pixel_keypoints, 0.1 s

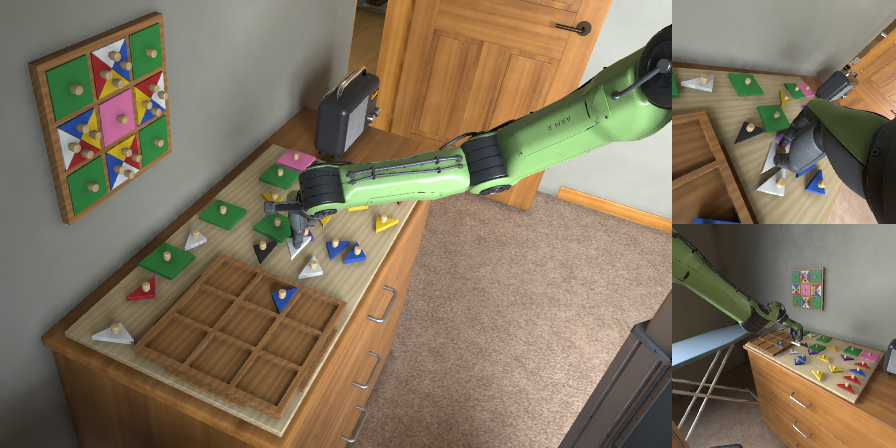R -77 25 1132, -11 76 64, -17 -65 74, 4, tips 15 33 124, 16 59 125, 6 44 72, -10 40 64. Base. Camera 802, 11 -78 -61

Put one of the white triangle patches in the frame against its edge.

R470446495465524496466515493t500502499i500498500m500500500r500500500 B500500500
